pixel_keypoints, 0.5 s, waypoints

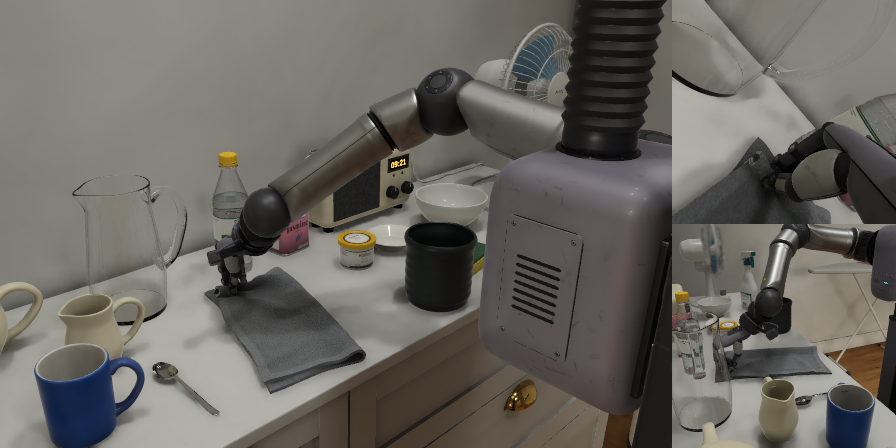R -173 101 1066, -6 88 47, -56 -42 72, 0, tips 13 30 106, 18 44 106, 3 42 107, -10 39 102. Camera 516, 0 -93 -38

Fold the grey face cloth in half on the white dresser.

R395490496398590498392582498t503528485i498486493m500495495r499507501
